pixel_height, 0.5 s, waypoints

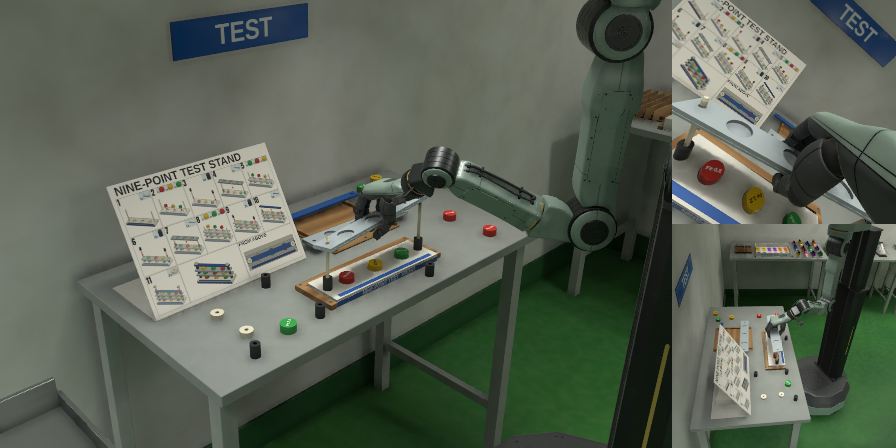R 88 749 1551, -15 98 16, -66 -22 72, 15, tips 20 41 146, 30 79 149, 8 72 147, -14 52 68. Base. Camera 863, 0 43 90, 100 0 0

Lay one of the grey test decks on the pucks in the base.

R373226122500503504485t500513497i499489498m500497498r500500500 B500500500
